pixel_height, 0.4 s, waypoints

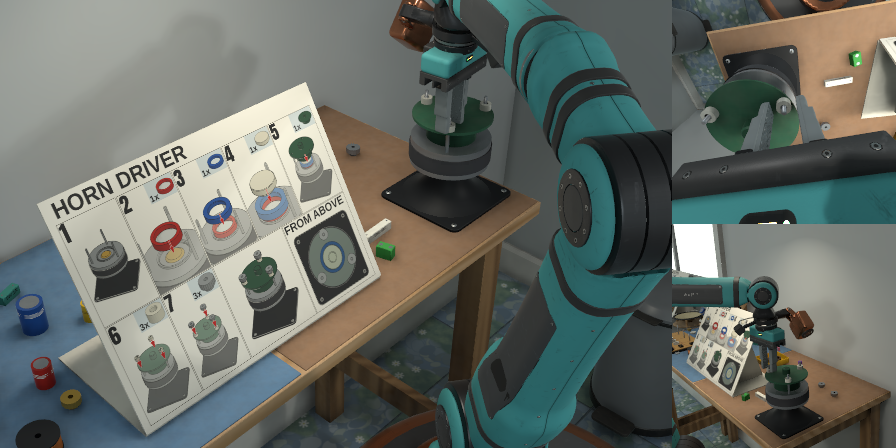R 172 646 1187, 0 100 0, -62 0 -79, 30. Base. Camera 818, 0 58 82, 100 0 0

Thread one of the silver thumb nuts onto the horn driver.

R441090211500490500503 B500500500
